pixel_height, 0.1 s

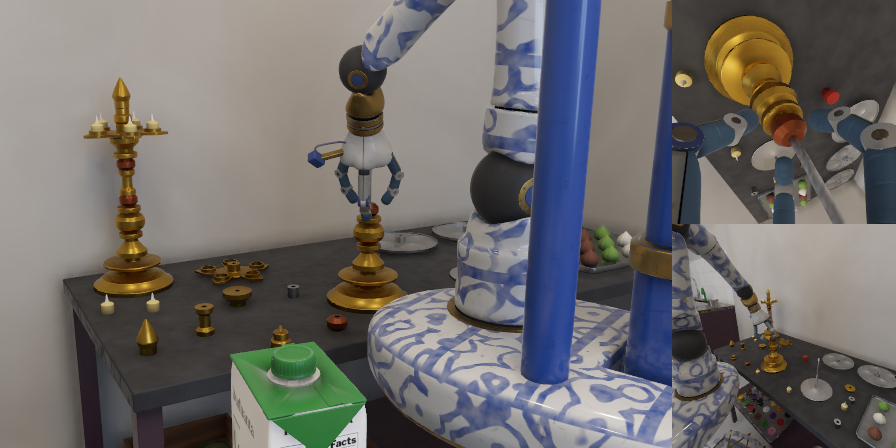R 58 257 1218, 7 91 40, 15 -41 90, 49, tips 0 -33 147, 28 16 146, -28 16 147. Base. Camera 443, 0 24 97, 100 0 0

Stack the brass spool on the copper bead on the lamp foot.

R364199195500502500497t500503500i498499501m502499500 B500500500
